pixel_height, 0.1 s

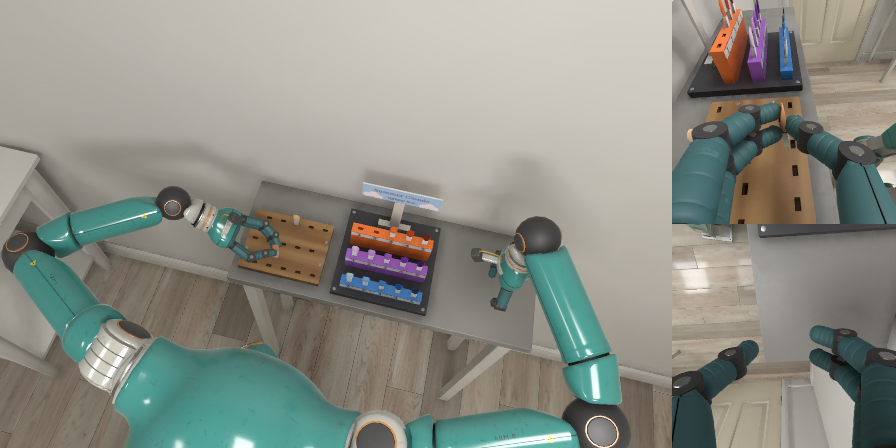R 351 1018 387, 0 100 1, 24 -1 97, 44, tips 0 -31 145, 12 30 146, -12 31 147. L -122 1094 507, 85 48 -21, -29 10 -95, 1, tips 0 9 145, 12 -10 146, -12 -9 147. Base. Camera 1198, 2 89 46, 100 -2 0

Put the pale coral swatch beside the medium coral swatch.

R496286179500500500501t500500500i500500500m500500500 L291240118501500499499t500492496i500506497m500506498 B500500500
